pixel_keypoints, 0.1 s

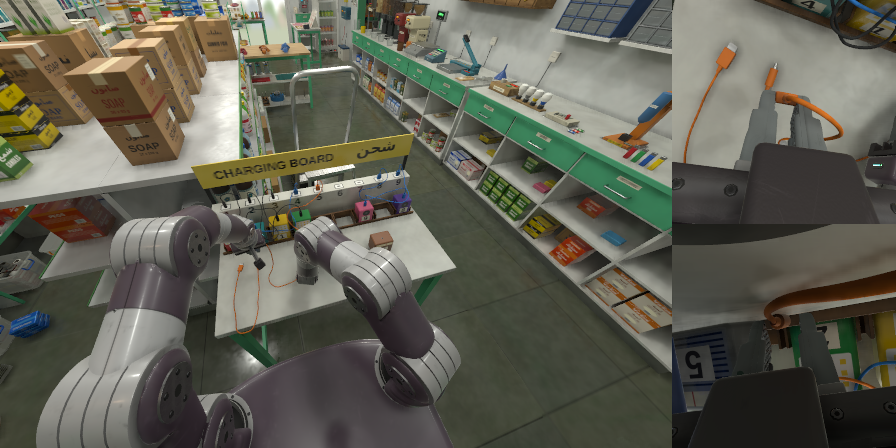R -101 95 939, -4 -30 95, -100 4 -3, 26. L -289 89 785, -17 34 93, 91 -31 28, 16. Base. Camera 784, 0 -67 -74

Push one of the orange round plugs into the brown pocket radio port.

R473553502481533502470534502 L411522500420535497414538503 B500500500
